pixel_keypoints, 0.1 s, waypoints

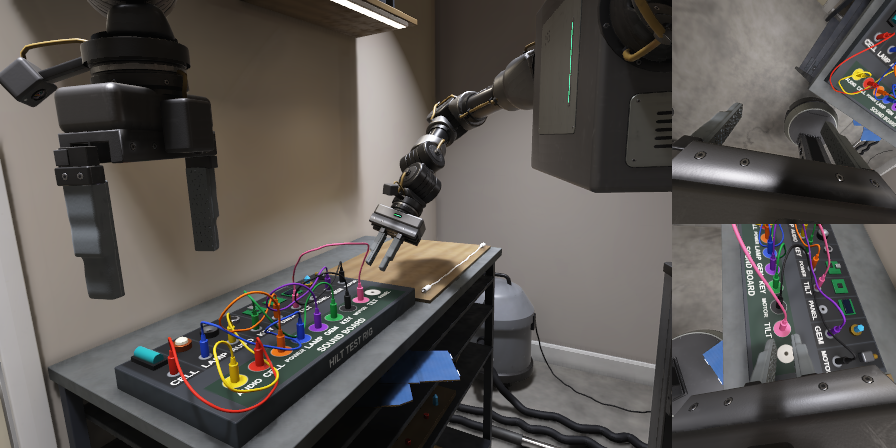R 88 81 911, -49 83 -28, -82 -33 47, 22. L -133 24 331, 5 98 19, 25 -20 95, 110. Base. Camera 364, -5 -98 -19

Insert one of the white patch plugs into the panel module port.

R567481509551554510534542503 L306305499 B500500500
